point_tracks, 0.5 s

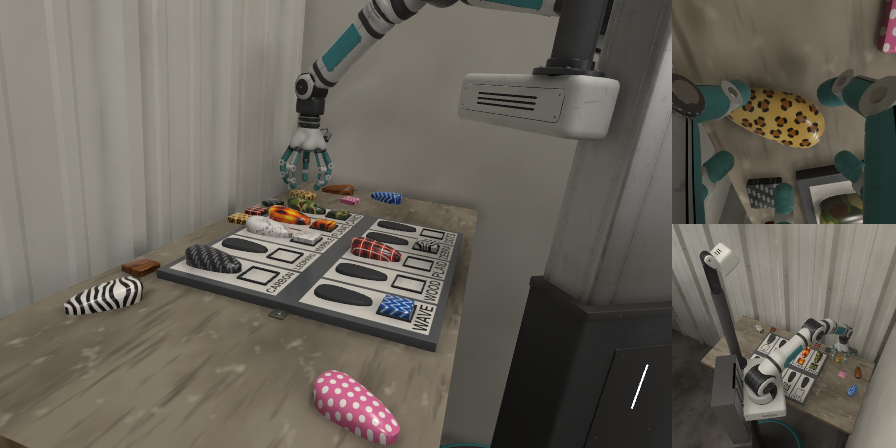R -86 -121 1243, -9 95 30, 8 31 -95, 89, tips 0 -53 147, 50 -16 147, 31 42 147, -31 43 147, -49 -16 147. Base. Camera 330, 9 -95 -31
0: (307.2, 136.9, 1.208)
1: (304.1, 176.1, 1.295)
2: (304.6, 184.4, 1.192)
3: (0.000, -0.053, 0.147)
4: (0.050, -0.016, 0.147)
5: (0.031, 0.042, 0.147)
6: (-0.031, 0.043, 0.147)
7: (-0.049, -0.016, 0.147)
base: (0.000, 0.000, 0.000)

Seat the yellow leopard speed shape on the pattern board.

0: (307.1, 140.1, 1.210)
1: (303.7, 178.7, 1.298)
2: (304.5, 187.5, 1.195)
